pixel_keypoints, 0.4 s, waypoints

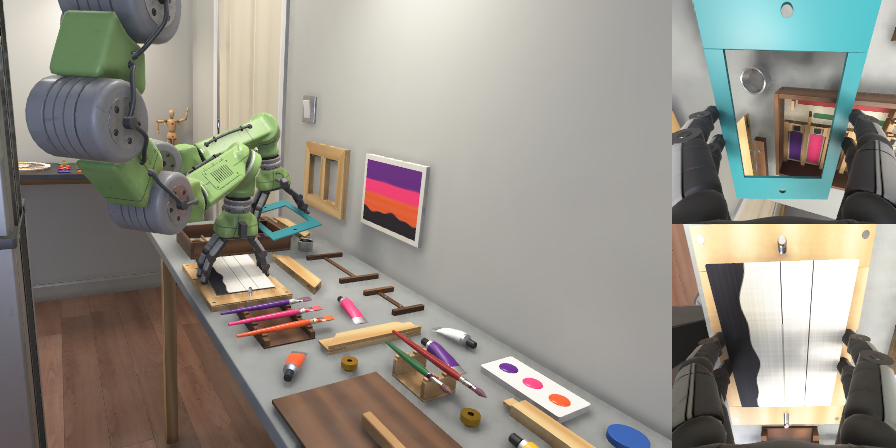R -234 109 1094, -12 94 32, 87 -6 49, 125, tips 18 -70 147, 18 71 147, -18 71 147, -18 -70 147. L -162 -19 1366, 11 91 40, -87 29 -41, 126, tips 18 78 144, 18 -78 144, -18 -78 144, -18 78 144. Base. Camera 419, 7 -97 -25

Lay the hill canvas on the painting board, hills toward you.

R401498497370577500425568494t500513503i500479505m500480505r500520505 L436429500421498501464478499t500492503i500515505m500514505r500485505
